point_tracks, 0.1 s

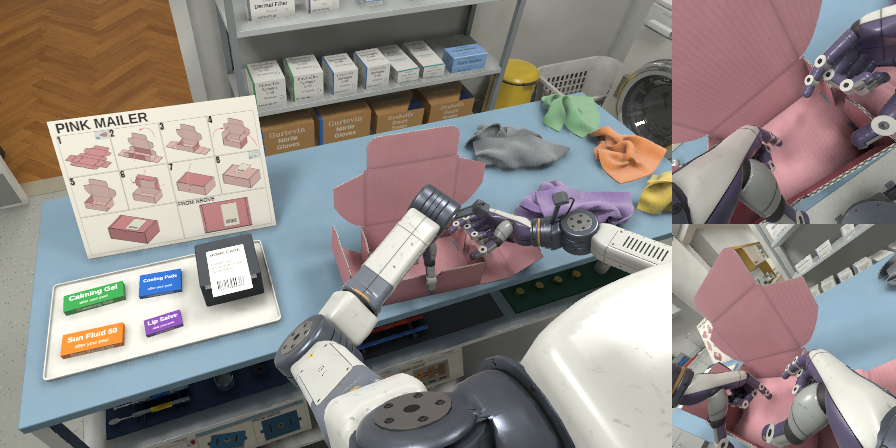R 270 35 1000, -89 46 -1, -32 -60 73, 47, tips 15 1 124, 17 84 126, 6 43 75, -10 40 66, -21 39 59. L 175 103 992, 10 89 45, 24 42 -88, 68, tips 15 10 122, 17 -103 125, 6 -44 75, -10 -40 66, -22 -39 60. Base. Camera 833, 1 -68 -74
0: (512.7, 213.1, 1.001)
1: (471.0, 249.5, 0.975)
2: (454.6, 229.6, 1.024)
3: (0.015, 0.001, 0.124)
4: (0.017, 0.084, 0.126)
5: (0.006, 0.043, 0.075)
6: (-0.010, 0.040, 0.066)
7: (-0.021, 0.039, 0.059)
10: (417.3, 221.1, 0.938)
11: (427.1, 283.0, 0.953)
12: (410.4, 261.7, 1.030)
13: (0.015, 0.010, 0.122)
14: (0.017, -0.103, 0.125)
15: (0.006, -0.044, 0.075)
16: (-0.010, -0.040, 0.066)
17: (-0.022, -0.039, 0.060)
base: (0.000, 0.000, 0.000)

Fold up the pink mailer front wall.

0: (513.0, 221.7, 1.009)
1: (471.0, 258.4, 0.986)
2: (454.1, 234.7, 1.034)
4: (0.007, 0.092, 0.124)
10: (414.7, 226.5, 0.953)
11: (423.5, 286.3, 0.968)
12: (409.4, 270.0, 1.034)
13: (0.018, 0.009, 0.123)
14: (0.015, -0.091, 0.127)
16: (-0.010, -0.041, 0.066)
17: (-0.021, -0.038, 0.060)
